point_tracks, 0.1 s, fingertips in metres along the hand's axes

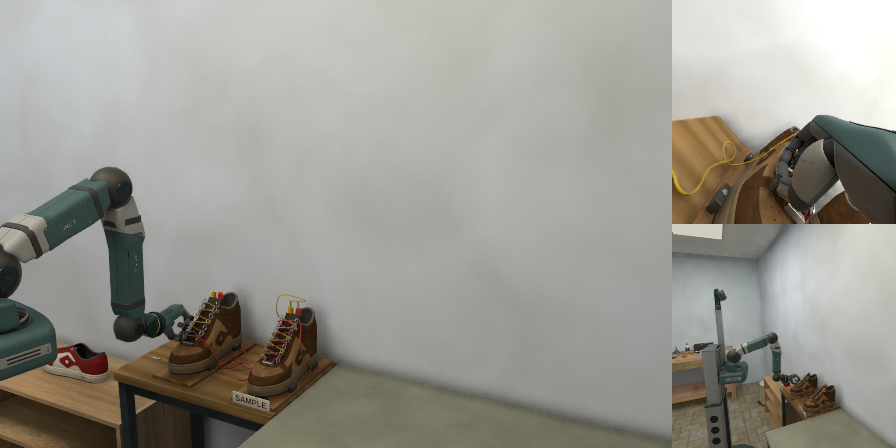R -414 302 1943, 38 64 67, 30 -76 57, 0, tips 18 38 106, 19 51 107, 6 43 72. Camera 876, 0 -97 -25
0: (162.9, 307.2, 1.863)
1: (184.6, 334.6, 1.938)
2: (187.7, 328.4, 1.949)
3 thumb: (0.018, 0.038, 0.106)
4 index: (0.019, 0.051, 0.107)
5 middle: (0.006, 0.043, 0.072)

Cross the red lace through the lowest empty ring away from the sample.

0: (162.9, 307.2, 1.863)
1: (184.6, 334.6, 1.938)
2: (187.7, 328.5, 1.949)
3 thumb: (0.018, 0.041, 0.105)
4 index: (0.020, 0.049, 0.106)
5 middle: (0.006, 0.043, 0.069)
